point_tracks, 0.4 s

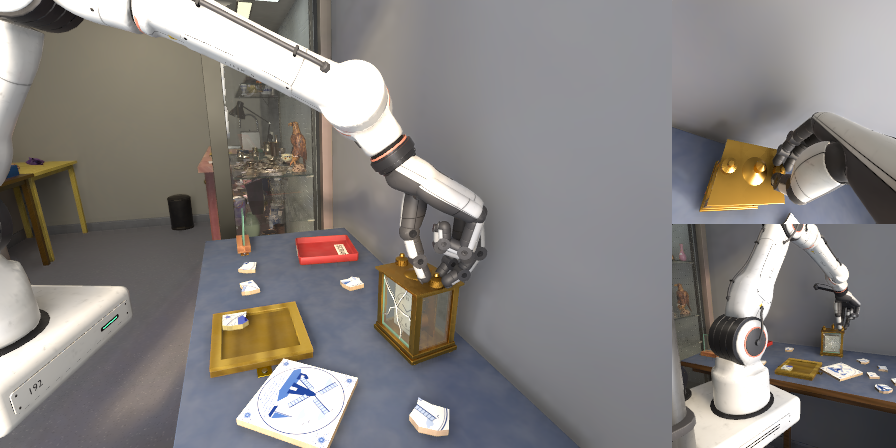R 160 77 562, 0 96 29, 100 0 2, 12, tips 22 50 176, 34 82 178, 8 85 178, -14 57 86, -29 57 78. Base. Camera 398, -1 -96 -30
0: (440.7, 197.9, 0.527)
1: (424.4, 270.8, 0.562)
2: (443.9, 270.7, 0.562)
3: (0.022, 0.050, 0.176)
4: (0.034, 0.082, 0.178)
5: (0.008, 0.085, 0.178)
6: (-0.014, 0.057, 0.086)
7: (-0.029, 0.057, 0.078)
base: (0.000, 0.000, 0.000)

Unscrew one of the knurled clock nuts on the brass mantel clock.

0: (441.3, 198.5, 0.526)
1: (429.1, 272.0, 0.559)
2: (439.5, 270.1, 0.565)
3: (0.021, 0.059, 0.173)
4: (0.033, 0.078, 0.177)
5: (0.009, 0.079, 0.176)
6: (-0.014, 0.058, 0.081)
7: (-0.030, 0.058, 0.074)
